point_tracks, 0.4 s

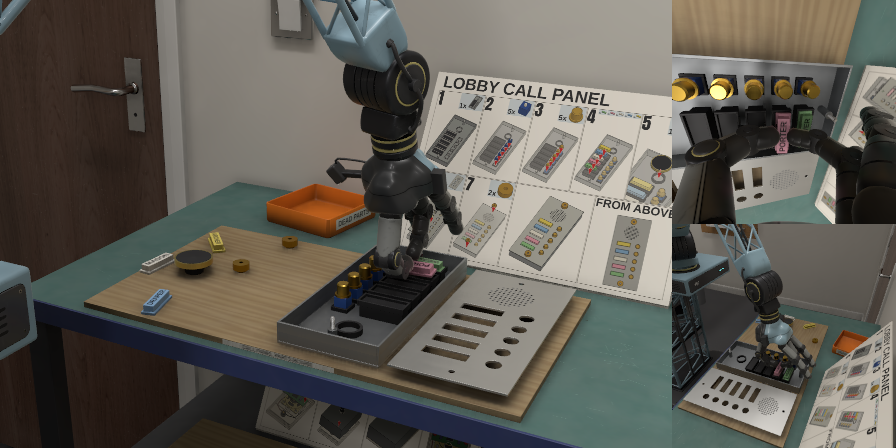R 104 54 1290, 15 85 51, 44 -51 74, 8, tips 0 -17 158, 30 105 171, 0 14 160, -30 106 171. Camera 557, 1 -94 -35
0: (399.3, 186.8, 1.229)
1: (405.1, 266.7, 1.280)
2: (412.6, 256.0, 1.300)
3: (0.000, -0.017, 0.158)
4: (0.030, 0.105, 0.171)
5: (0.000, 0.014, 0.160)
6: (-0.030, 0.106, 0.171)

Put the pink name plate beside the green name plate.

0: (402.1, 188.8, 1.231)
1: (408.2, 267.9, 1.282)
2: (413.6, 260.3, 1.297)
3: (0.000, -0.015, 0.157)
5: (0.000, 0.010, 0.158)
